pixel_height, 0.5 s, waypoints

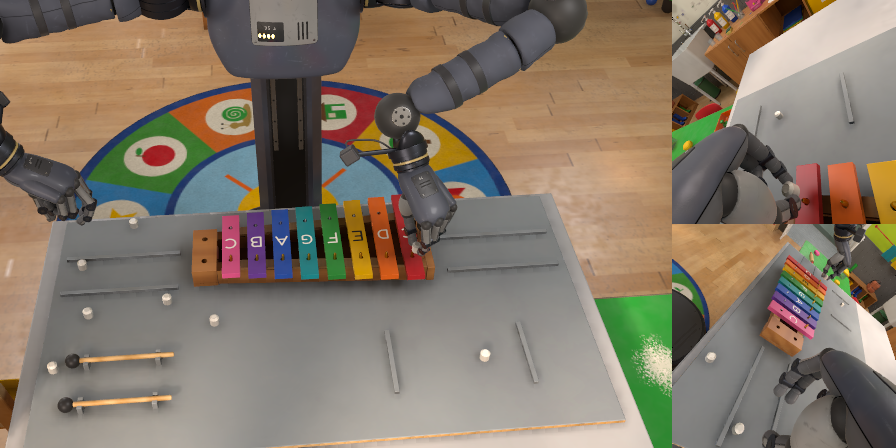R -438 964 982, 0 100 0, 100 0 1, 35, tips 15 22 124, 24 72 125, 6 72 125, -10 41 66, -22 39 60. L 146 1008 960, 0 100 -1, -51 1 86, 3, tips 15 -34 124, 16 -59 125, 7 -45 63, -10 -43 56, -22 -42 51. Camera 1104, 1 71 71, 100 -1 0

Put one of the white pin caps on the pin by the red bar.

R065213140500500500501t500500500i500500500m500499500r500500500l500500500 L413242093501500500497t501497499i501504499m500500503r500501503l501501502
